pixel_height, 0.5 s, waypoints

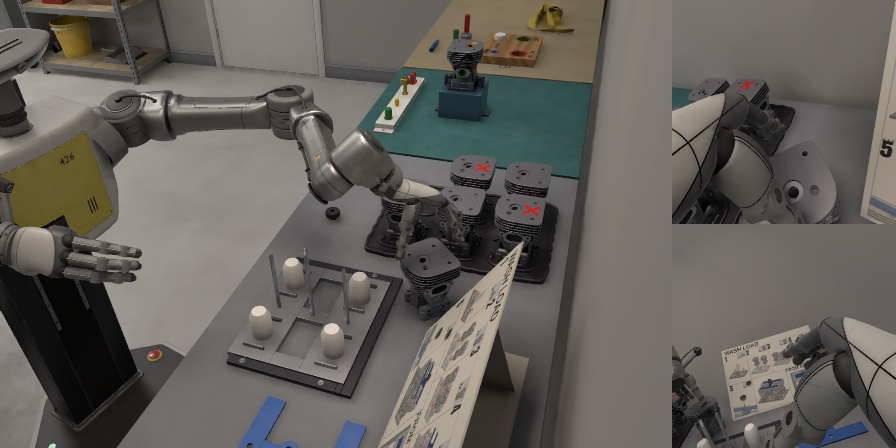R -374 574 734, 77 49 39, 59 -33 -74, 104, tips 9 -10 133, 25 112 135, 7 113 135, -11 113 131. L 131 727 898, 10 97 -23, -92 0 -40, 104, tips 9 10 133, 25 -112 135, 7 -113 135, -11 -113 131. Base. Camera 885, -4 59 80, 100 6 0

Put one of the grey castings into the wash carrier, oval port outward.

R119250311 L429257129t500500500i500500500m500500500r500502500 B500500500
